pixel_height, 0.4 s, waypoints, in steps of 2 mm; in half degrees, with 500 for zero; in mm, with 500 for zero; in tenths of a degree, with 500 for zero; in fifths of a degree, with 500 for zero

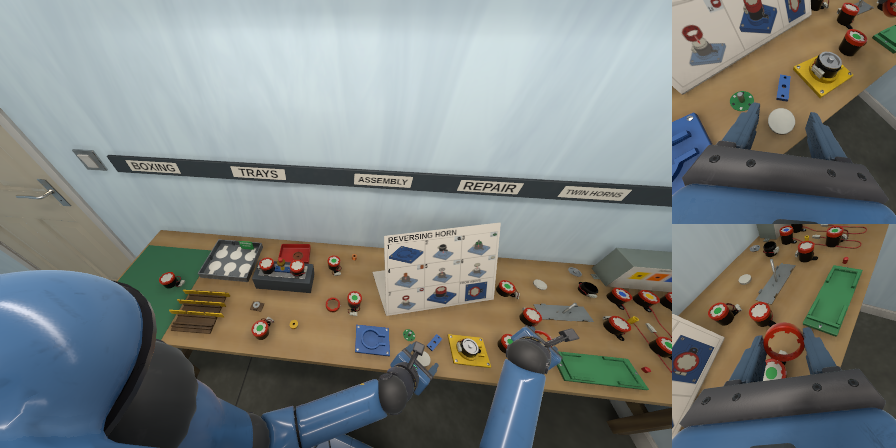R 595 738 275, 71 58 39, 48 0 -88, 52. L 263 805 251, 61 59 52, 65 0 -76, 66. Base. Head 20 44. Camera 1673, 0 70 72, 100 0 0

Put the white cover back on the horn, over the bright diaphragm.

R540340467500500500491 L423355424500500500492
